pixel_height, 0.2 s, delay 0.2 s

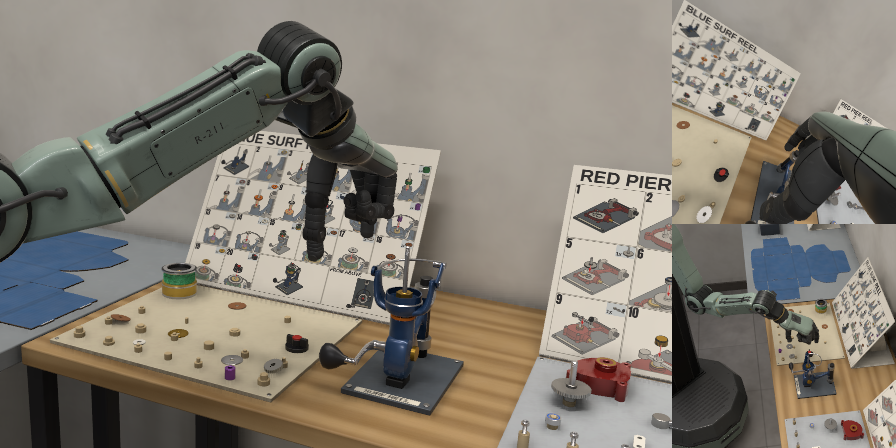R 21 249 907, -1 100 10, 62 -7 78, 59, tips 20 3 149, 20 109 150, 7 52 89, -13 49 79. Base. Camera 440, 1 25 97, 100 -5 0

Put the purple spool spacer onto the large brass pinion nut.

R287292115495502501478t501518484i500487490m500500500r500500500 B500500500
